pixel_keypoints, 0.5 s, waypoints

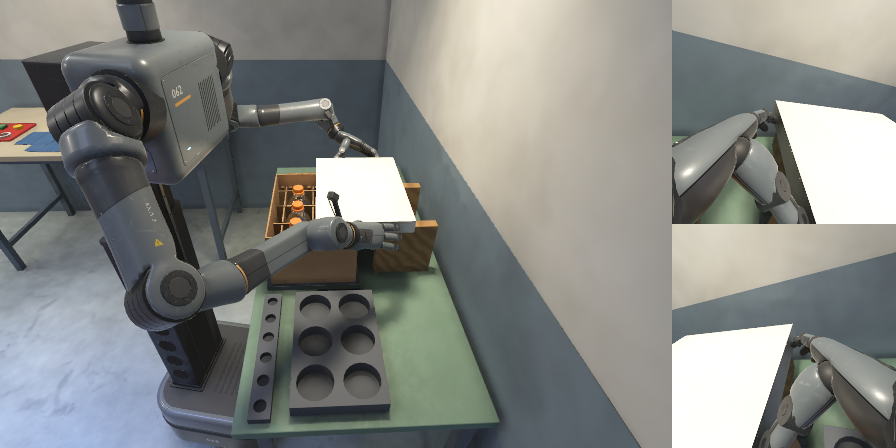R 82 20 966, -4 4 100, 100 7 4, 96, tips 17 -37 106, 32 130 106, 6 131 107, -21 131 104. L 68 -210 1260, 3 98 -21, -99 0 -13, 96, tips 17 37 106, 32 -130 106, 6 -131 107, -20 -130 104. Base. Camera 832, 1 -79 -61

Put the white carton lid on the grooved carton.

R488509497466508497509513498t503499499i500500501m500499500r500500500 L485367495470412496502413495t504501500i500500500m500500500r500500500 B500500500
